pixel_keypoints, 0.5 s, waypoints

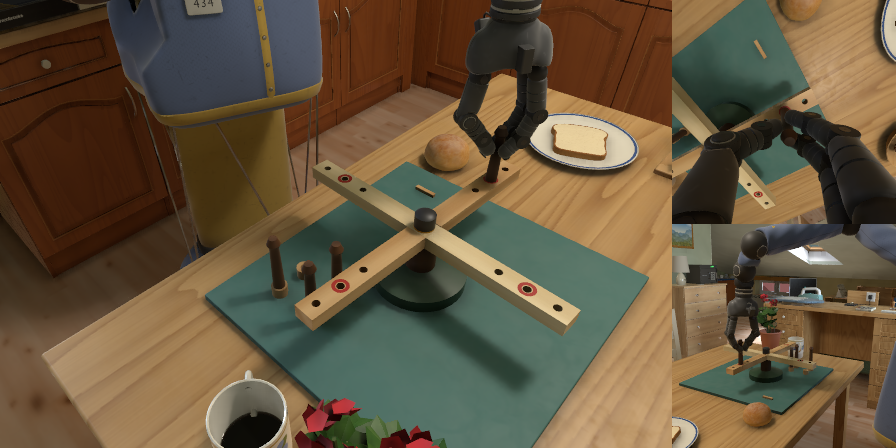R 233 -120 739, 7 78 62, 98 -17 11, 0, tips 0 -13 177, 15 10 178, -15 9 178. Camera 577, -2 -76 -65

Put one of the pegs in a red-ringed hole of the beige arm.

R669257501643380499671373502t500489500i500513500m500515500
